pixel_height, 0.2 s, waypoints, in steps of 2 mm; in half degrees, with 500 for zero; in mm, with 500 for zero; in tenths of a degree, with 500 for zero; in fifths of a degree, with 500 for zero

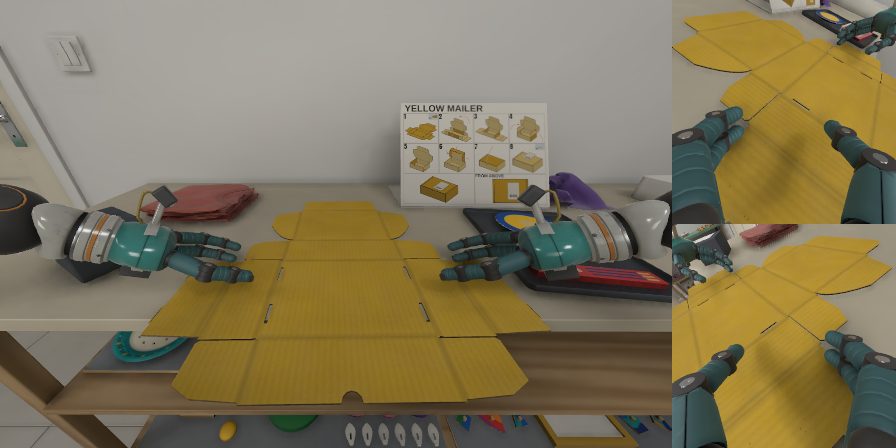R 196 225 294, -76 52 38, 55 20 81, 90, tips 0 -54 146, 12 53 147, -12 54 147. L -165 227 295, 76 53 39, 55 -18 -82, 90, tips 0 54 146, 12 -53 147, -12 -54 147. Base. Head 0 28. Camera 1060, 0 47 88, 100 0 0

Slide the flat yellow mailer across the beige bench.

R462268417500496501499t500500500i500500500m500498500 L230269416499504500500t500500500i500500500m500501500
